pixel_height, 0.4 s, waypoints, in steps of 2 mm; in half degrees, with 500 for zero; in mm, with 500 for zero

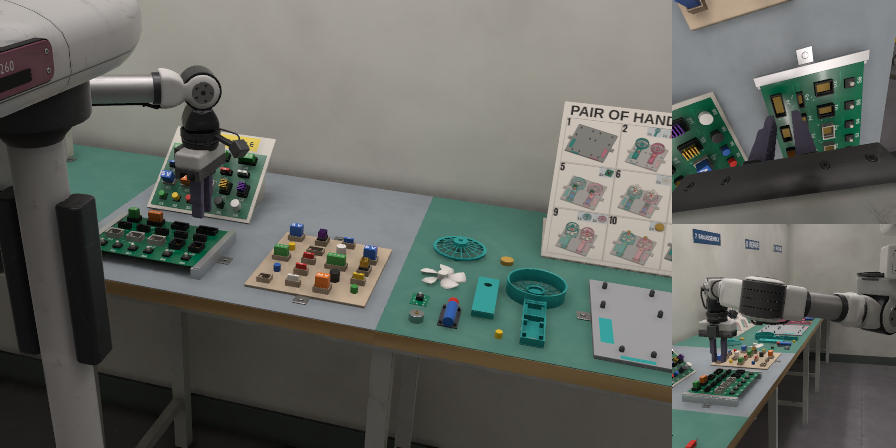R -219 553 1259, -1 100 0, -28 -1 -96, 22. Camera 1427, 2 41 91, 100 -5 0

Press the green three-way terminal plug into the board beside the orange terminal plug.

R274226433500500500500
